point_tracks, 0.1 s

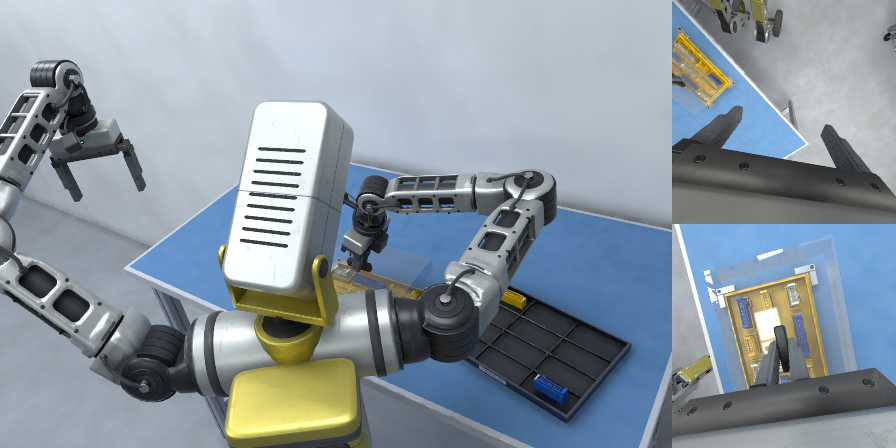R 52 85 1291, -11 67 73, 58 -56 60, 13. L -412 -64 1062, 17 80 57, -99 15 8, 110. Base. Camera 927, -17 -80 -57
0: (366.7, 224.9, 1.203)
1: (354.5, 266.1, 1.281)
2: (362.9, 257.0, 1.301)
10: (79.2, 128.0, 0.993)
11: (72.8, 193.1, 1.067)
12: (141.6, 181.8, 1.057)
base: (0.000, 0.000, 0.000)

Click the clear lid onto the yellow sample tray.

0: (364.7, 237.9, 1.199)
1: (354.2, 276.8, 1.280)
2: (359.2, 271.3, 1.292)
10: (79.4, 128.0, 0.994)
11: (73.0, 193.0, 1.068)
12: (141.7, 181.7, 1.057)
